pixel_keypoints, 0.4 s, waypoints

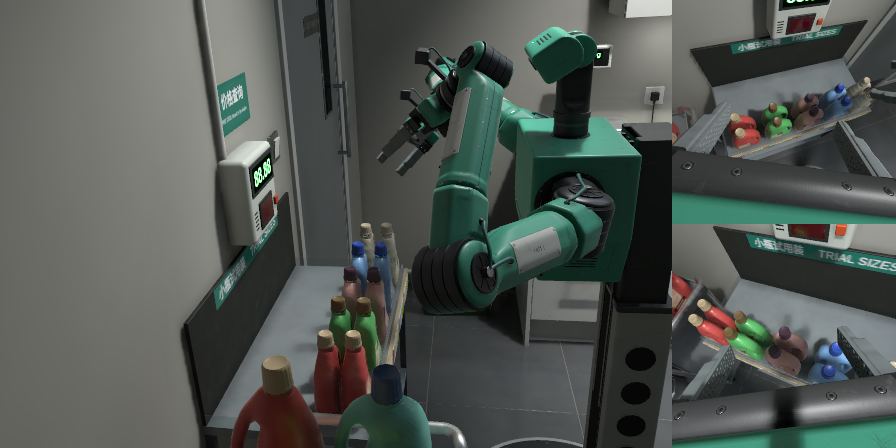R 137 -148 1505, -66 75 4, -32 -34 89, 110. L 134 -156 1158, -54 48 69, 61 -34 72, 110. Base. Camera 1716, -7 -92 -38

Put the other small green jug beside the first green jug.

R606281535585341536564327534 L611317501586364501550389501 B500500500
